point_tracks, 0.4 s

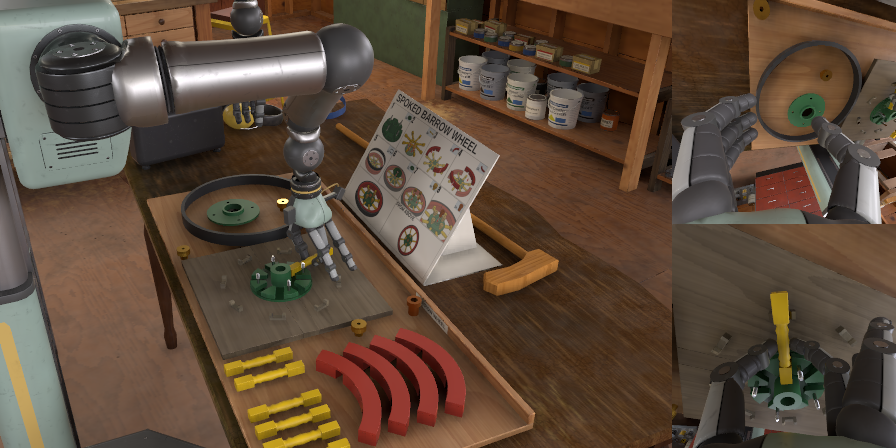R -52 66 1452, 4 87 49, 73 31 -61, 12, tips 0 -16 145, 23 95 136, 0 13 147, -23 89 139. L -202 -258 1727, 3 96 27, 43 23 -87, 64, tips 0 42 145, 23 -39 147, 0 -39 147, -23 -39 147. Base. Camera 1587, 0 -87 -49
0: (306.1, 203.7, 1.393)
1: (304.1, 252.8, 1.461)
2: (315.0, 258.1, 1.442)
3: (0.000, -0.016, 0.145)
4: (0.023, 0.095, 0.136)
5: (0.000, 0.013, 0.147)
6: (-0.023, 0.089, 0.139)
10: (248.8, 66.5, 1.695)
11: (257.7, 118.6, 1.691)
12: (246.2, 115.1, 1.764)
13: (0.000, 0.042, 0.145)
14: (0.023, -0.039, 0.147)
15: (0.000, -0.039, 0.147)
16: (-0.023, -0.039, 0.147)
base: (0.000, 0.000, 0.000)

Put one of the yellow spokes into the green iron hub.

0: (305.2, 206.3, 1.394)
1: (305.1, 256.3, 1.459)
2: (312.0, 259.6, 1.447)
3: (0.000, -0.012, 0.143)
5: (0.000, 0.007, 0.145)
6: (-0.023, 0.089, 0.140)
10: (248.7, 66.4, 1.695)
11: (257.6, 118.6, 1.691)
12: (246.1, 115.1, 1.764)
